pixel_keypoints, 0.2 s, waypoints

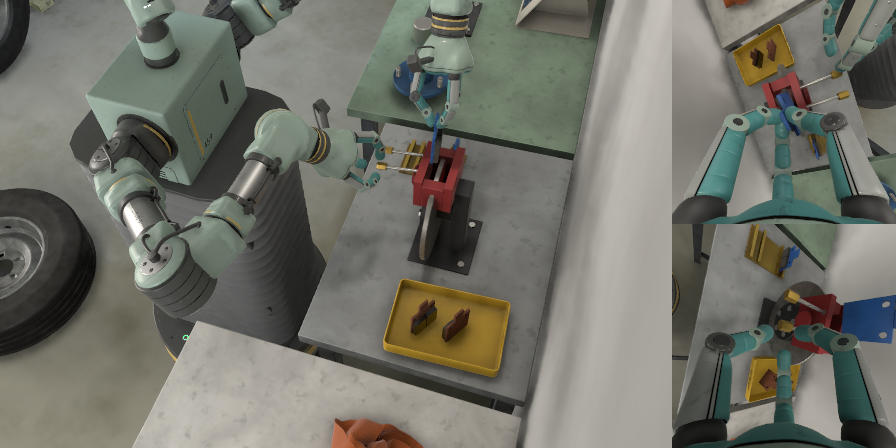R 64 -110 1249, 64 13 76, 74 16 -65, 29, tips 0 -23 146, 19 12 146, -19 11 146. L 179 -182 1183, -4 88 47, -98 -14 17, 0, tips 0 9 145, 6 -5 143, -5 -5 144. Base. Camera 1217, -7 -57 -82

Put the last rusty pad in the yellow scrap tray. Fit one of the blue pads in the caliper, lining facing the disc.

R490385508522405506540408509t500500500i500500500m501500500 L611252497587349501614357494t500473481i472518473m528519473 B500500500
